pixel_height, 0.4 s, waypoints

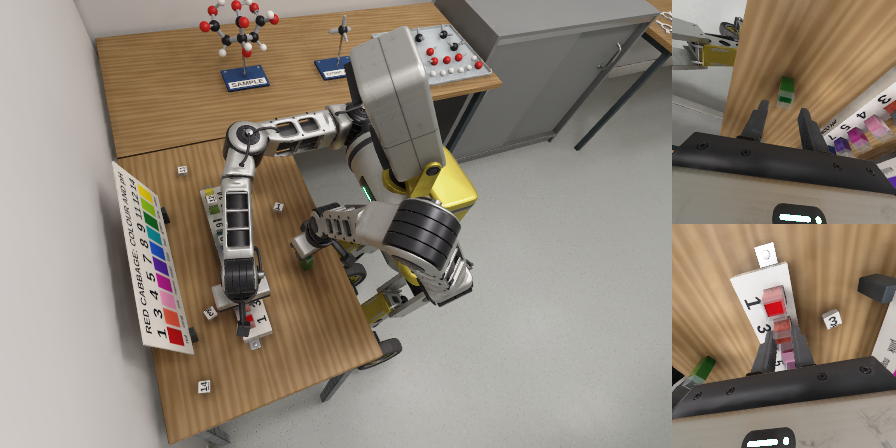R -100 888 325, -5 99 12, -92 0 -39, 22. L 46 860 455, -13 98 17, -80 0 -60, 42. Base. Camera 950, 11 84 53, 99 -13 0

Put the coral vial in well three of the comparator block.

R242301064501500500513 L307253074 B500500500
